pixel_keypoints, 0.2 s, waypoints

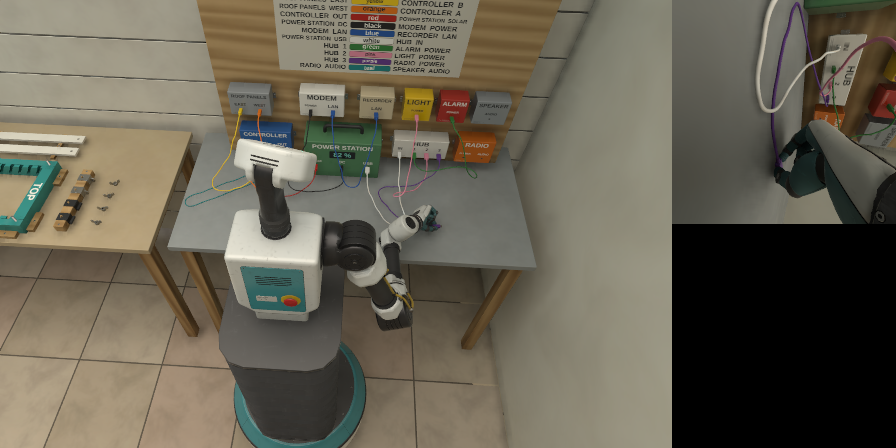R 361 5 1677, 77 36 53, -1 -82 58, 1, tips 14 36 123, 16 59 124, 6 44 68, -10 40 60, -21 39 54. Base. Camera 2168, 1 -60 -80

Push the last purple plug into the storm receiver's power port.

R574482500597503502596499499t502511497i502488496m500500498r500500498l500500499 B500500500
